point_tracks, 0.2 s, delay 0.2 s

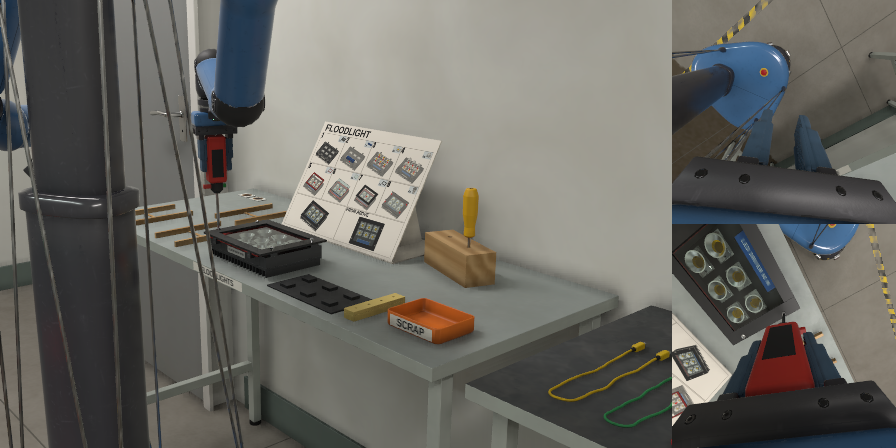R -274 -134 1862, 0 97 25, -94 9 -33, 46. L -514 19 1649, 0 97 25, 10 -25 96, 28. Base. Camera 557, 0 -97 -26
0: (212.8, 111.6, 1.833)
1: (229.2, 163.3, 1.873)
2: (200.6, 165.2, 1.852)
10: (76.3, 173.9, 1.619)
11: (85.5, 229.1, 1.672)
12: (75.9, 235.4, 1.626)
base: (0.000, 0.000, 0.000)

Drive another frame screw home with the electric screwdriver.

0: (213.3, 115.7, 1.835)
1: (227.2, 167.6, 1.874)
2: (202.9, 169.0, 1.856)
10: (76.6, 174.0, 1.620)
11: (85.8, 229.1, 1.674)
12: (76.2, 235.4, 1.627)
